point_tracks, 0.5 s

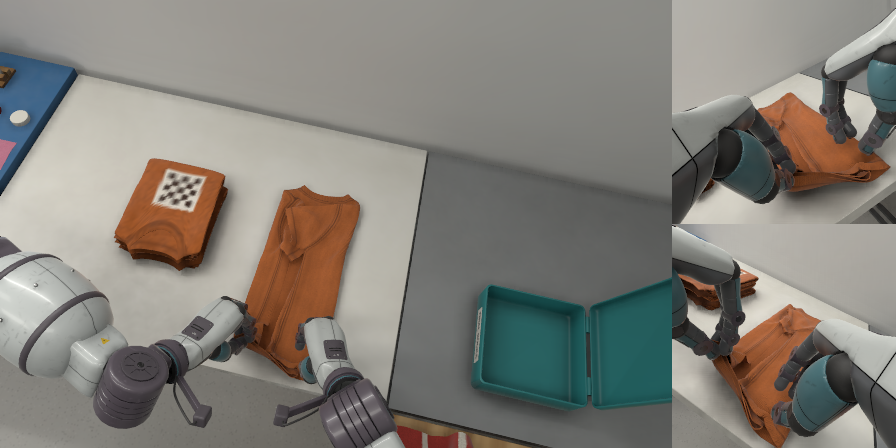R -56 238 916, -31 38 87, 2 -91 40, 15, tips 20 40 153, 30 76 155, 6 76 155. L -168 205 908, 21 37 91, -39 88 -27, 0, tips 21 -51 152, 30 -64 153, 6 -66 154. Base. Camera 986, 7 -47 -88
0: (323.2, 342.6, 0.811)
1: (303.9, 363.9, 0.909)
2: (304.9, 344.0, 0.923)
3: (0.020, 0.040, 0.153)
4: (0.030, 0.076, 0.155)
5: (0.006, 0.076, 0.155)
10: (213.4, 324.9, 0.799)
11: (239.3, 342.2, 0.905)
12: (244.2, 331.8, 0.910)
13: (0.021, -0.051, 0.152)
14: (0.030, -0.064, 0.153)
15: (0.006, -0.066, 0.154)
base: (0.000, 0.000, 0.000)

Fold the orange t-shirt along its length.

0: (319.6, 343.7, 0.813)
1: (303.0, 368.3, 0.909)
2: (304.0, 344.6, 0.927)
3: (0.021, 0.036, 0.153)
4: (0.030, 0.080, 0.155)
5: (0.006, 0.080, 0.155)
10: (213.4, 324.7, 0.799)
11: (239.3, 342.3, 0.905)
12: (244.2, 331.5, 0.911)
13: (0.023, -0.060, 0.149)
14: (0.029, -0.061, 0.151)
15: (0.006, -0.064, 0.153)
